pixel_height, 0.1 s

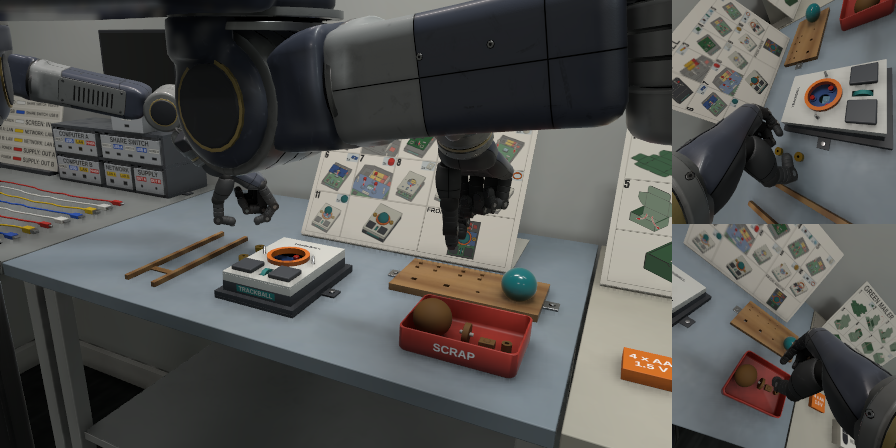R 152 228 645, 0 100 0, 48 0 88, 12, tips 15 28 124, 15 66 126, 6 44 74, -10 40 66, -21 39 59. L -157 312 911, 0 100 -1, -98 0 -22, 18, tips 17 -23 106, 17 -68 107, 6 -43 74, -10 -40 66, -21 -39 60. Base. Camera 382, 0 32 95, 100 0 0

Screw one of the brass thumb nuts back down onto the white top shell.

R456232154500500500499t500500500i500500500m500500500r500500500l500500500 L242236049500492500498t500498500i500501500m500500499r500500500l500500500 B500500500
